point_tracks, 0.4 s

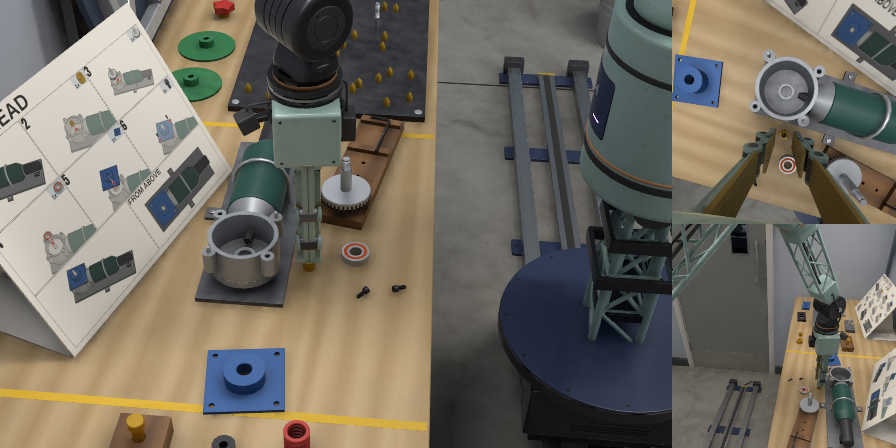R -38 18 1244, -1 75 66, -6 -66 75, 33. Camera 889, 0 -75 -66
0: (305.8, 166.4, 1.165)
1: (307.8, 249.2, 1.224)
2: (306.5, 223.5, 1.263)

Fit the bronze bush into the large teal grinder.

0: (305.9, 167.8, 1.166)
1: (307.8, 250.4, 1.225)
2: (306.5, 224.7, 1.265)
